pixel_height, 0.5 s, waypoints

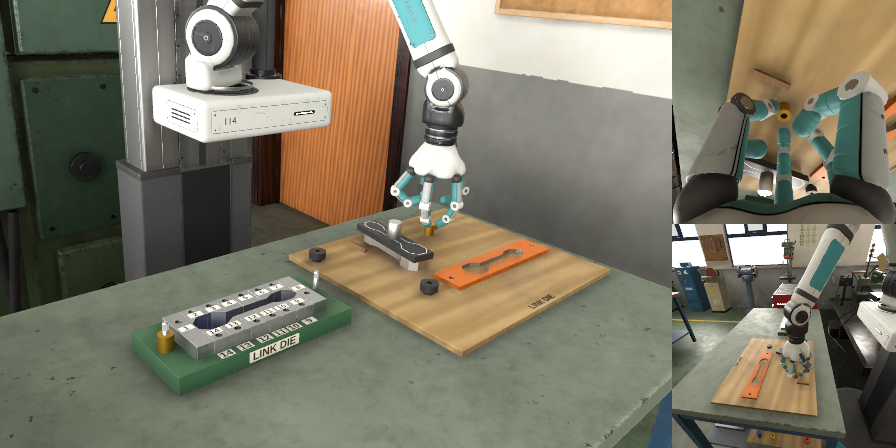R 209 410 1111, 0 100 1, 20 1 -98, 29, tips 0 -22 147, 26 -8 108, 13 19 146, -13 18 146, -25 -9 108. Base. Camera 457, 2 36 93, 100 -6 0

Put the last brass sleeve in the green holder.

R429222034500500500499t500499500i500500500m501500500r500500500l500500500 B500500500
